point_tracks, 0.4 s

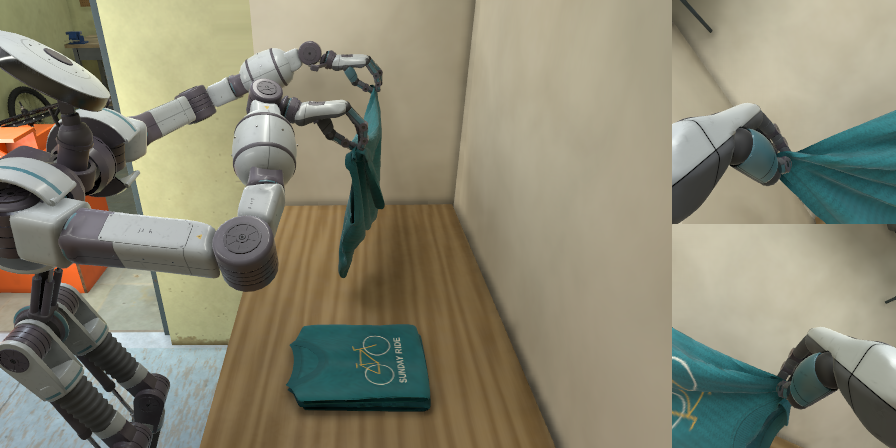R 48 -202 1313, 57 73 36, 82 -48 -33, 0, tips 22 53 151, 29 73 154, 6 72 154. L 130 -476 1812, 57 74 37, -82 48 31, 0, tips 24 -54 150, 30 -74 154, 6 -71 153. Base. Camera 994, -1 -88 -48
0: (326.6, 105.7, 1.270)
1: (350.6, 146.0, 1.316)
2: (357.1, 141.9, 1.310)
3: (0.022, 0.053, 0.151)
4: (0.029, 0.073, 0.154)
5: (0.006, 0.072, 0.154)
10: (353.0, 59.1, 1.768)
11: (369.4, 89.7, 1.815)
12: (374.2, 86.5, 1.809)
13: (0.024, -0.054, 0.150)
14: (0.030, -0.074, 0.154)
15: (0.006, -0.071, 0.153)
base: (0.000, 0.000, 0.000)

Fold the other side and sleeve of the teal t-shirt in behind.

0: (327.5, 101.2, 1.264)
1: (352.2, 141.6, 1.310)
2: (358.6, 137.3, 1.303)
3: (0.025, 0.075, 0.141)
4: (0.029, 0.055, 0.147)
5: (0.006, 0.064, 0.150)
10: (353.8, 55.8, 1.762)
11: (370.6, 86.3, 1.809)
12: (375.5, 83.0, 1.803)
13: (0.025, -0.074, 0.141)
14: (0.029, -0.055, 0.147)
15: (0.006, -0.066, 0.150)
